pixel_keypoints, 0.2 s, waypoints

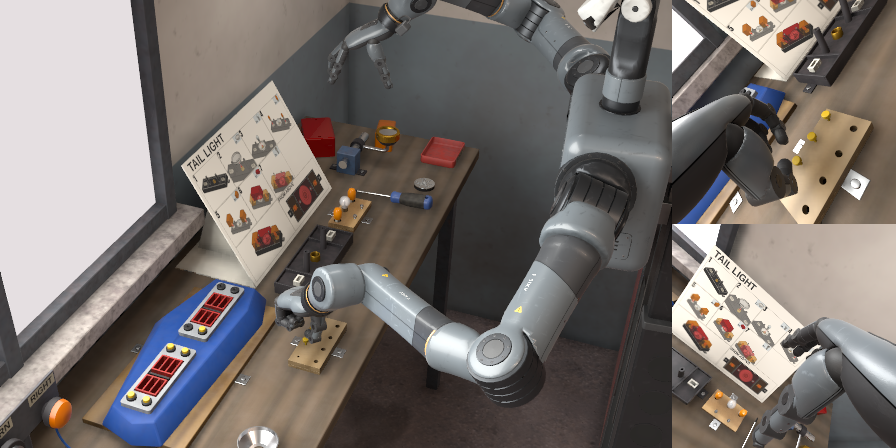R 51 -302 1908, -1 83 56, -96 -16 23, 96, tips 17 -13 122, 29 106 123, 6 107 125, -18 107 121. L -63 204 1719, -4 80 60, 66 47 -59, 8, tips 17 -29 108, 25 -63 109, 6 -44 75, -13 -40 66. Base. Camera 1181, 1 -83 -56

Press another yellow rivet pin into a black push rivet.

R524202500t500500500 L468601507470676508463667506t499500499i499500500m500500500r500500499 B500500500
